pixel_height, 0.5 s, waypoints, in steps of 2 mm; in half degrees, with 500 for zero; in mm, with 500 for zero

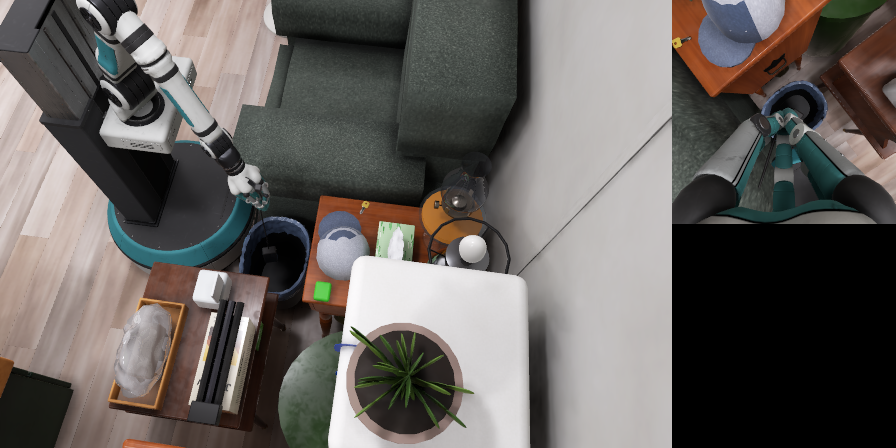R -226 1372 701, 40 87 -30, -89 45 12, 0, tips 0 -7 148, 8 -4 151, 6 6 151, -3 4 150, -9 -5 147. Camera 2089, 0 91 42, 100 0 0

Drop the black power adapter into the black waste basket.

R267221301502498505550t500530478i456515464m472463465r526465465l534513469
